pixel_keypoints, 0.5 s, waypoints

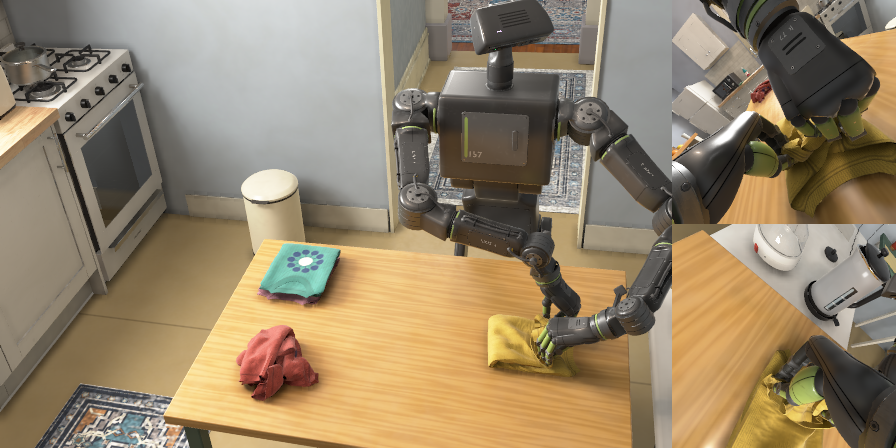R 517 233 1896, -19 76 62, 94 32 -11, 2, tips 14 34 125, 18 50 125, 4 51 125, -12 48 122, -28 49 110. L 489 292 1808, -23 74 63, 93 35 -7, 1, tips 15 -40 125, 21 -58 126, 4 -54 127, -12 -49 122, -28 -51 110. Base. Camera 1352, -9 -82 -56

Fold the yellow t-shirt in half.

R732585497711639497735647492t502487499i503523499m500521499r500524499l500526500 L730629498731691493706682498t500519499i500486499m500482498r500476501l500478500 B500500500
